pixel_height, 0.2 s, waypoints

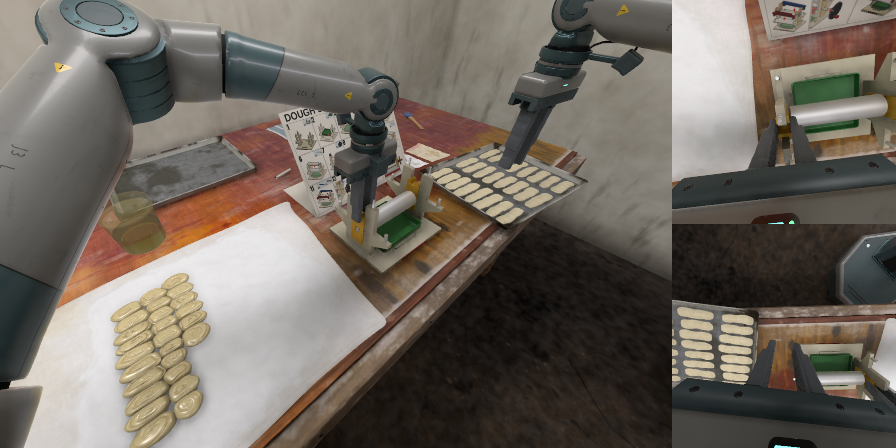R 376 280 512, 0 100 0, -86 0 -50, 30. L 59 396 473, 0 100 0, 77 0 64, 21. Base. Head 0 42. Camera 516, 0 67 74, 100 0 0

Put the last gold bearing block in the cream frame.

R511159236500499500500 L361213117500500500503 B501499499 E499500
